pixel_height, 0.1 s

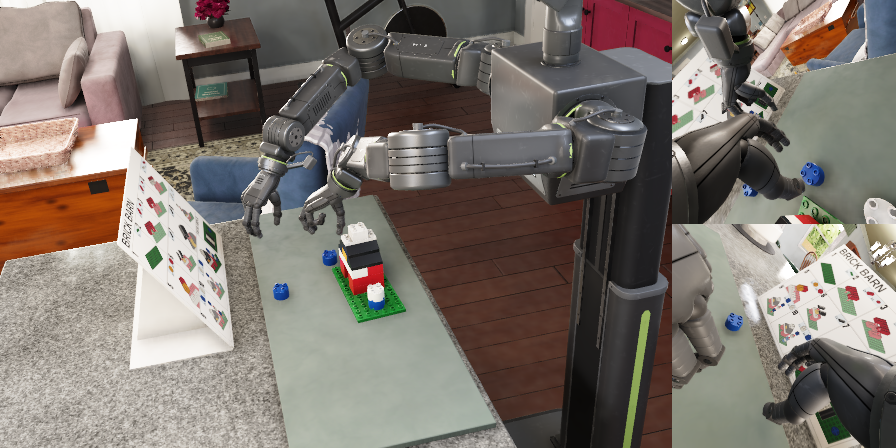R -219 761 1336, 0 100 0, -66 0 -75, 45, tips 13 11 104, 20 68 105, 5 68 105, -8 34 56, -18 33 50. L -92 760 1304, 0 100 -1, 94 -1 -33, 45, tips 12 -11 104, 20 -68 105, 5 -68 105, -8 -34 55, -17 -33 50. Base. Camera 853, -5 50 87, 100 9 0

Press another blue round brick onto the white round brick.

R266226091500500500501t500499500i500501500m500500500r500500499l500500499 L326239067500500500501t500500500i500500500m500500500r500500500l500500500 B500500500
